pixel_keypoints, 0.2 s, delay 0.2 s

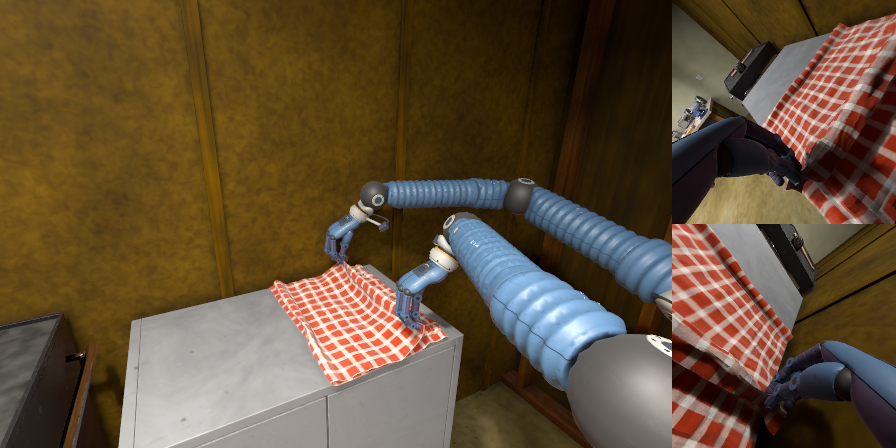R 16 113 1143, -5 86 51, -95 11 -28, 0, tips 14 30 144, 23 43 143, 5 45 143, -11 42 138. L 182 223 823, 3 94 33, 97 -10 21, 0, tips 14 -31 144, 23 -44 143, 6 -44 142, -11 -42 137. Camera 1455, -1 -94 -33

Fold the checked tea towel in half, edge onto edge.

R513506514513552514507553514t501515499i498492496m500494497r500501500 L586577515t502486499i498507497m499504498r500500500
